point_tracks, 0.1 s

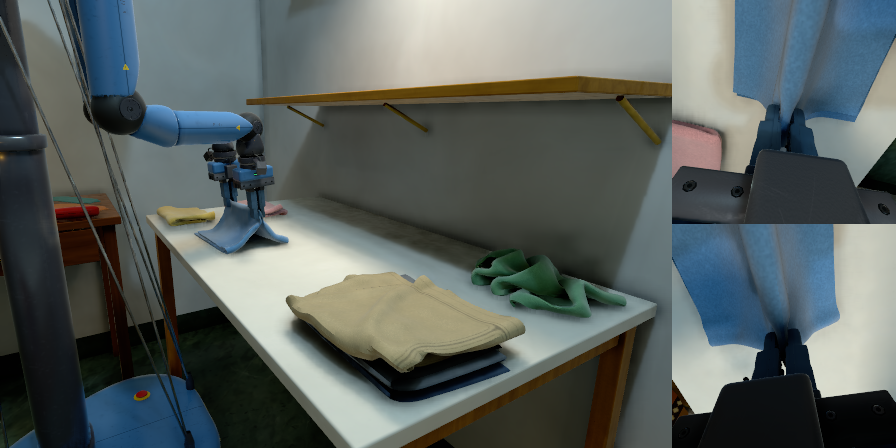R -209 -29 1153, 5 96 28, 81 -21 55, 9. L -315 -66 1296, 5 96 29, -81 21 -55, 11. Base. Camera 350, 0 -97 -25
0: (251.5, 167.2, 1.119)
1: (251.3, 213.1, 1.145)
2: (261.4, 211.0, 1.161)
10: (224.4, 160.9, 1.261)
11: (224.5, 201.9, 1.288)
12: (234.4, 199.9, 1.305)
base: (0.000, 0.000, 0.000)

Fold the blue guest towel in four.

0: (250.7, 162.0, 1.115)
1: (253.0, 207.8, 1.145)
2: (260.1, 206.1, 1.156)
10: (223.7, 156.2, 1.258)
11: (225.2, 197.2, 1.286)
12: (233.9, 195.4, 1.301)
